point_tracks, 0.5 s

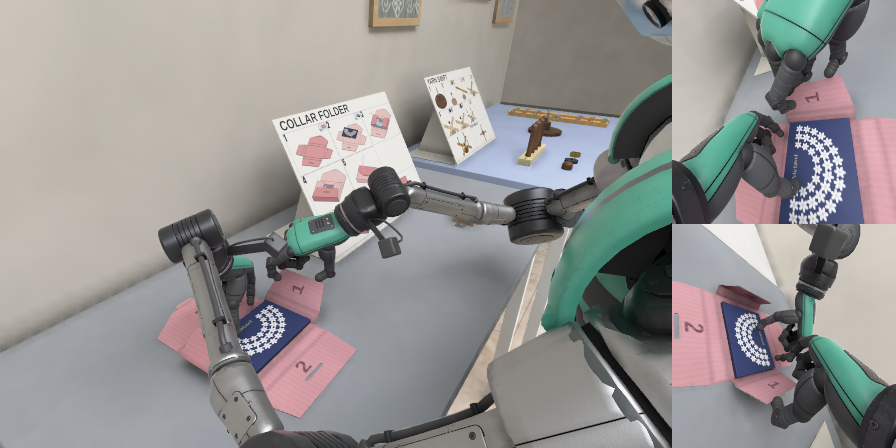R -66 97 706, -27 75 60, -95 -9 -31, 39, tips 13 10 114, 15 83 115, 6 44 74, -10 40 66, -21 39 60. L -155 151 690, 5 92 40, -3 40 -92, 48, tips 10 -4 123, 15 -89 124, 6 -44 74, -10 -40 66, -21 -39 60. Base. Camera 1289, 1 -89 -46
0: (313.0, 227.3, 0.634)
1: (313.2, 279.5, 0.715)
2: (280.2, 278.0, 0.697)
3: (0.013, 0.010, 0.114)
4: (0.015, 0.083, 0.115)
5: (0.006, 0.044, 0.074)
6: (-0.010, 0.040, 0.066)
7: (-0.021, 0.039, 0.060)
10: (233.1, 249.3, 0.642)
11: (238.7, 325.0, 0.659)
12: (248.1, 300.9, 0.721)
13: (0.010, -0.004, 0.123)
14: (0.015, -0.089, 0.124)
15: (0.006, -0.044, 0.074)
16: (-0.010, -0.040, 0.066)
17: (-0.021, -0.039, 0.060)
base: (0.000, 0.000, 0.000)

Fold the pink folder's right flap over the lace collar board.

0: (320.5, 250.3, 0.622)
1: (300.1, 304.8, 0.689)
2: (270.3, 301.9, 0.656)
3: (0.017, 0.011, 0.113)
5: (0.006, 0.044, 0.075)
10: (233.2, 251.4, 0.643)
11: (239.5, 326.0, 0.662)
12: (248.4, 302.5, 0.721)
13: (0.012, -0.006, 0.123)
17: (-0.021, -0.040, 0.059)
